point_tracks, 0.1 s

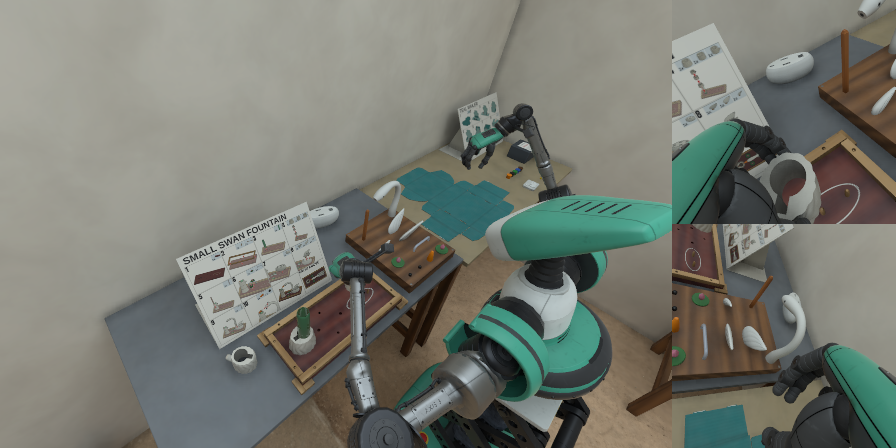R 506 -215 1180, -3 74 67, -100 1 -6, 31, tips 15 23 125, 23 69 125, 6 70 125, -10 40 66, -21 39 60. L 56 155 965, 26 59 77, 51 59 -62, 58, tips 15 -10 124, 24 -85 126, 6 -83 125, -10 -43 56, -22 -42 51. Base. Camera 889, 4 -74 -67
0: (485.1, 133.7, 1.100)
1: (480.5, 164.2, 1.182)
2: (466.8, 164.1, 1.178)
3: (0.015, 0.023, 0.125)
4: (0.023, 0.069, 0.125)
5: (0.006, 0.070, 0.125)
6: (-0.010, 0.040, 0.066)
7: (-0.021, 0.039, 0.060)
10: (344.5, 254.3, 0.872)
11: (361.2, 284.2, 0.940)
12: (346.8, 266.0, 0.989)
13: (0.015, -0.010, 0.124)
14: (0.024, -0.085, 0.126)
15: (0.006, -0.083, 0.125)
16: (-0.010, -0.043, 0.056)
17: (-0.022, -0.042, 0.051)
base: (0.000, 0.000, 0.000)

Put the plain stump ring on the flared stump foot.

0: (485.0, 133.7, 1.100)
1: (480.4, 164.1, 1.182)
2: (466.8, 164.1, 1.179)
10: (336.7, 256.9, 0.841)
11: (353.0, 288.3, 0.907)
12: (344.5, 271.5, 0.951)
13: (0.016, -0.023, 0.123)
14: (0.023, -0.077, 0.126)
15: (0.006, -0.077, 0.124)
16: (-0.010, -0.043, 0.055)
17: (-0.021, -0.041, 0.051)
